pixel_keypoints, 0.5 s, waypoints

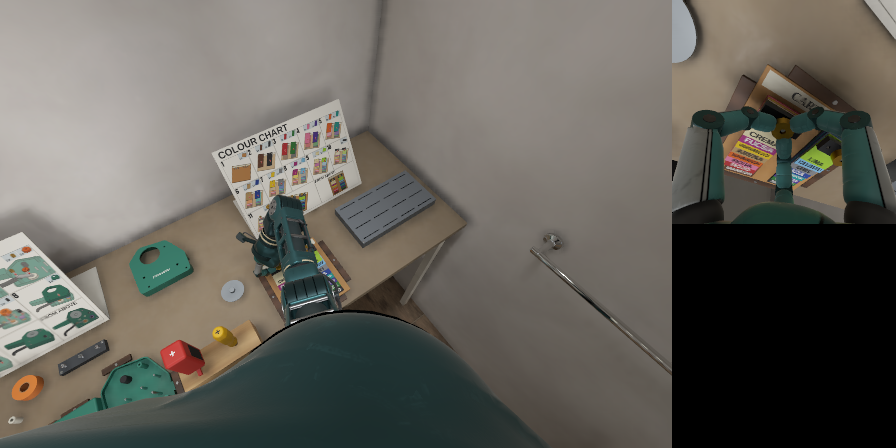R -167 126 896, 4 52 85, 79 -54 30, 18, tips 0 -19 135, 14 8 135, -14 8 135. Base. Head 9 57. Camera 852, 0 -54 -84

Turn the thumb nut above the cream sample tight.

R434533501440560508446565488t500508495i492495494m508495494 B500500500 E499500
